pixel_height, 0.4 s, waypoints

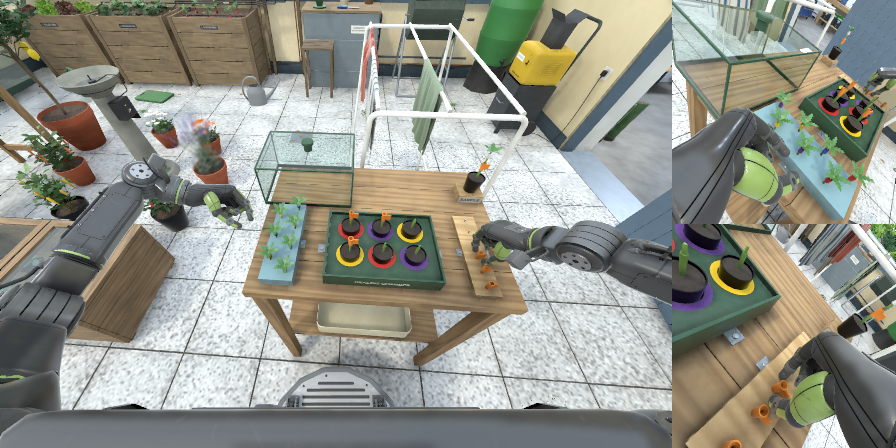R 358 516 313, 0 100 3, -28 -3 96, 10, tips 15 29 124, 15 65 125, 6 43 74, -10 40 66, -22 39 59. L -227 460 376, 65 53 -54, -57 -14 -81, 10, tips 15 -29 124, 16 -64 125, 6 -43 75, -10 -40 66, -21 -39 60. Base. Head 0 52. Camera 549, 0 78 62, 100 0 0

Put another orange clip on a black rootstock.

R480253034500500500494t500506500i500497500m500500500r500500500l500500500 L243219089500500500501t500499500i500500500m500500500r500500501l500500500 B500500500 E500500
